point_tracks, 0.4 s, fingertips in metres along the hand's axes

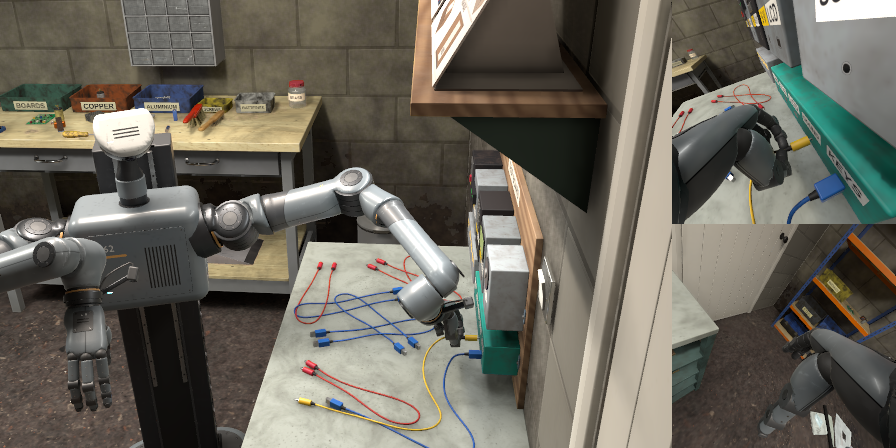R -418 279 1258, 3 89 45, 19 43 -88, 96, tips 17 -13 122, 29 106 123, 6 107 125, -18 107 121. L 269 258 1545, 39 84 37, -13 45 -88, 0, tips 17 -42 107, 25 -54 108, 6 -44 72, -13 -40 64. Base. Camera 1002, -3 -89 -45
0: (89.7, 323.2, 1.204)
1: (105.1, 359.2, 1.309)
2: (98.7, 400.0, 1.207)
3 thumb: (0.017, -0.013, 0.122)
4 index: (0.029, 0.106, 0.123)
5 middle: (0.006, 0.107, 0.125)
6 ring: (-0.018, 0.107, 0.121)
10: (439.0, 296.5, 1.500)
11: (457.5, 342.9, 1.537)
12: (457.3, 337.5, 1.554)
13 thumb: (0.017, -0.042, 0.107)
14 index: (0.025, -0.054, 0.108)
15 middle: (0.006, -0.044, 0.072)
16 ring: (-0.013, -0.040, 0.064)
base: (0.000, 0.000, 0.000)

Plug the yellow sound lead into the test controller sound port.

0: (89.6, 323.1, 1.204)
1: (105.0, 359.1, 1.309)
2: (98.7, 399.9, 1.207)
10: (440.2, 296.5, 1.499)
11: (458.6, 342.9, 1.535)
12: (458.4, 337.4, 1.553)
13 thumb: (0.019, -0.050, 0.102)
14 index: (0.024, -0.045, 0.103)
15 middle: (0.006, -0.044, 0.067)
16 ring: (-0.013, -0.040, 0.060)
